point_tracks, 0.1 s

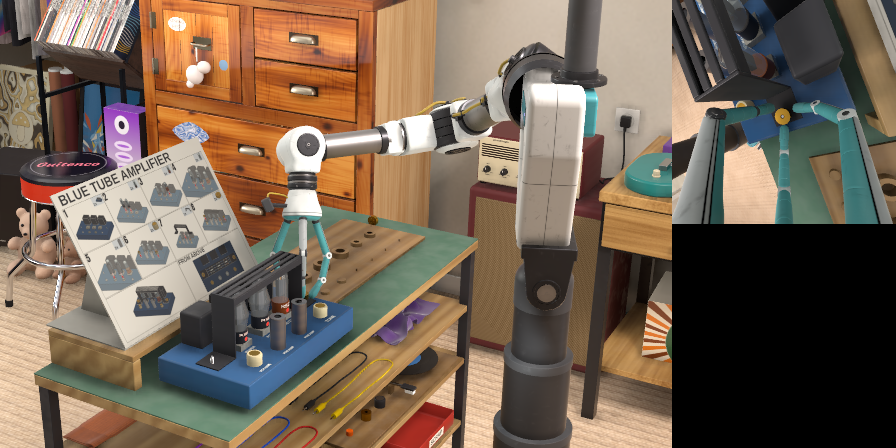R -69 135 2157, -1 100 -6, -8 6 100, 34, tips 0 -23 199, 20 11 199, -21 13 200. Base. Camera 992, 1 -93 -37
0: (300.8, 230.8, 2.164)
1: (300.8, 291.3, 2.130)
2: (299.5, 291.2, 2.184)
3: (0.000, -0.023, 0.199)
4: (0.020, 0.011, 0.199)
5: (-0.021, 0.013, 0.200)
base: (0.000, 0.000, 0.000)

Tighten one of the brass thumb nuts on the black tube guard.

0: (300.5, 230.5, 2.164)
1: (302.2, 291.0, 2.130)
2: (299.5, 290.9, 2.184)
4: (0.022, 0.013, 0.200)
5: (-0.020, 0.012, 0.200)
